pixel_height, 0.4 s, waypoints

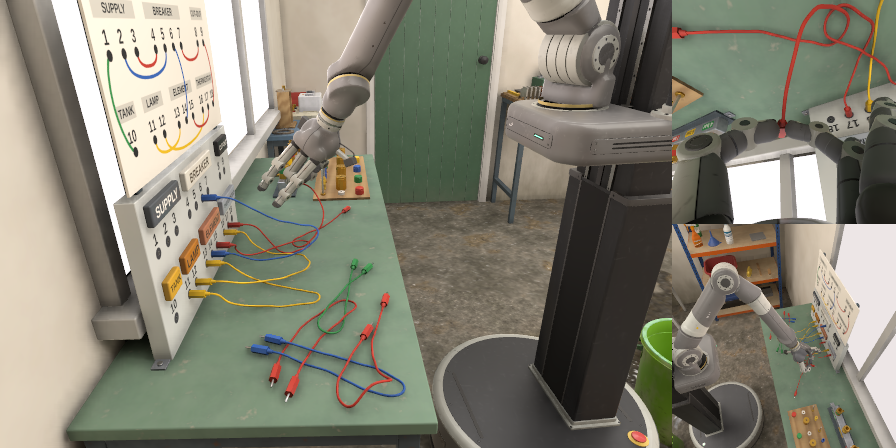R -107 352 1032, -46 85 25, -55 -6 -83, 5, tips 0 -17 159, 30 108 170, 0 11 162, -30 94 177. Camera 479, -2 41 91, 100 4 0

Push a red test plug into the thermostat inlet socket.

R273185127500446500495t500520486i500499501m500467474r500500500
